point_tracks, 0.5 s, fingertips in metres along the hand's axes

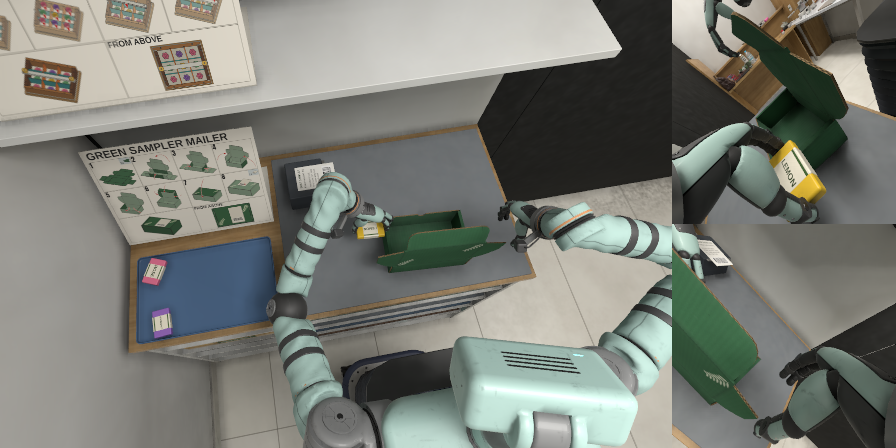R 392 13 874, 1 50 86, -15 -85 50, 55, tips 13 6 105, 18 73 105, 3 73 105. L 90 13 1002, 0 45 89, -99 10 -5, 67, tips 13 1 104, 18 -78 105, 3 -79 105. Base. Camera 1060, 0 -38 -93
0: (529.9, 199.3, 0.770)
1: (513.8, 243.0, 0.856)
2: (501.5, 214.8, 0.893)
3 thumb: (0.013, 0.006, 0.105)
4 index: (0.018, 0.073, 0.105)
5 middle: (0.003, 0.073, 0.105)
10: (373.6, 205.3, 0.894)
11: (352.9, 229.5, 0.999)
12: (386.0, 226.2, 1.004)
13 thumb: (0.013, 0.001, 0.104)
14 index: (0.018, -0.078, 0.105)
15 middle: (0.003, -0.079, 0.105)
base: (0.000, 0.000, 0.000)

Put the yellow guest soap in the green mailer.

0: (530.3, 199.3, 0.771)
1: (514.1, 243.1, 0.856)
2: (501.8, 214.7, 0.893)
10: (422.0, 205.6, 0.924)
11: (399.8, 228.7, 1.030)
12: (426.5, 226.0, 1.033)
13 thumb: (0.012, -0.012, 0.104)
14 index: (0.018, -0.068, 0.105)
15 middle: (0.004, -0.074, 0.105)
